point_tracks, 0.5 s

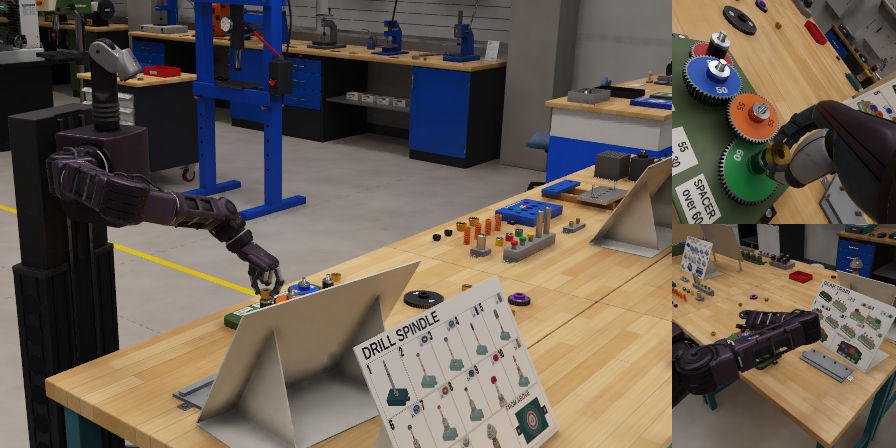R -160 151 1983, -1 96 29, 98 7 -20, 23, tips 12 22 105, 20 57 106, 6 58 106, -8 36 47, -18 35 43. Base. Camera 1671, 2 -96 -29
0: (263.3, 239.1, 1.948)
1: (255.2, 288.6, 1.987)
2: (273.4, 290.1, 1.978)
3: (0.012, 0.022, 0.105)
4: (0.020, 0.057, 0.106)
5: (0.006, 0.058, 0.106)
6: (-0.008, 0.036, 0.047)
7: (-0.018, 0.035, 0.043)
base: (0.000, 0.000, 0.000)

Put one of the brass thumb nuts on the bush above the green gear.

0: (263.0, 239.2, 1.948)
1: (252.3, 288.5, 1.988)
2: (275.6, 290.5, 1.977)
3: (0.013, 0.016, 0.105)
4: (0.020, 0.063, 0.106)
5: (0.006, 0.064, 0.106)
6: (-0.008, 0.034, 0.052)
7: (-0.018, 0.034, 0.047)
